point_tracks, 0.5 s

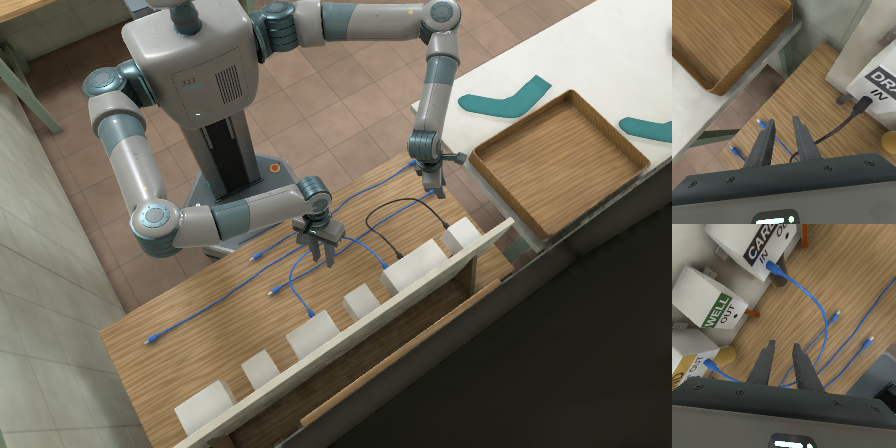R -34 97 1236, 7 63 77, -87 -33 36, 32. L 320 -106 1367, 37 37 85, -10 93 -36, 32. Base. Camera 1396, 3 -39 -92
0: (318.2, 231.2, 1.144)
1: (330.9, 261.8, 1.227)
2: (314.4, 254.9, 1.246)
10: (433.2, 169.7, 1.265)
11: (440.3, 196.0, 1.358)
12: (440.6, 180.4, 1.376)
base: (0.000, 0.000, 0.000)

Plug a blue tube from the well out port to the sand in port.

0: (293.0, 243.9, 1.140)
1: (301.3, 271.5, 1.232)
2: (289.8, 258.2, 1.253)
10: (427.5, 172.1, 1.335)
11: (438.1, 192.0, 1.432)
12: (432.9, 177.7, 1.450)
